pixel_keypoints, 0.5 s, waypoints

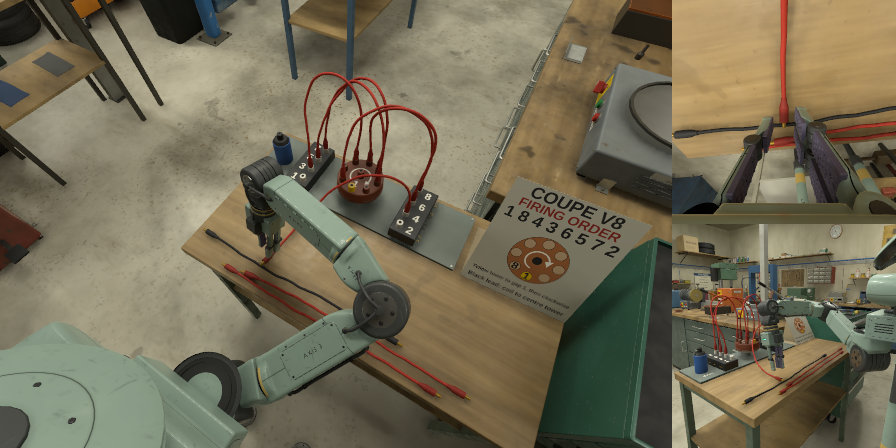R -184 56 879, -12 63 76, 78 54 -33, 27. Base. Camera 851, -1 -51 -86

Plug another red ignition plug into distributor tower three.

R433499548428533543440547544 B500500500
